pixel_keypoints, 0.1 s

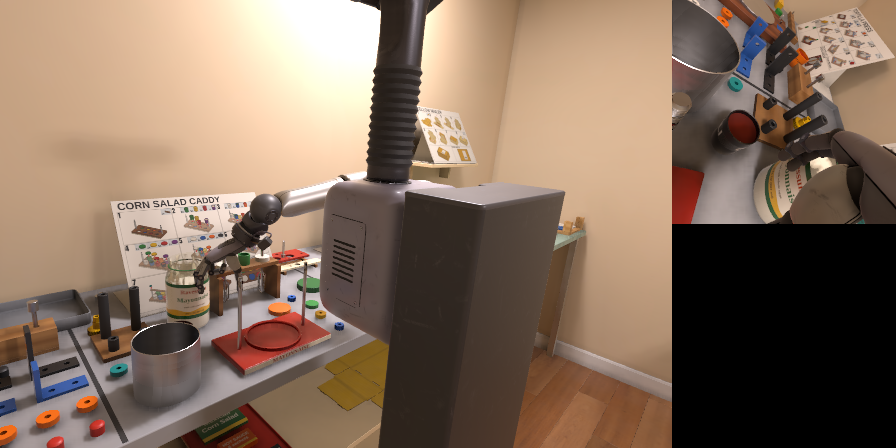R -256 141 843, -6 97 23, -98 -1 -20, 68, tips 13 -1 105, 20 79 105, 5 80 105, -8 34 56. Base. Camera 1317, 6 -97 -23

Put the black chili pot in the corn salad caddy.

R354531443375611446335614444t500500500i500500500m500500500r500500500
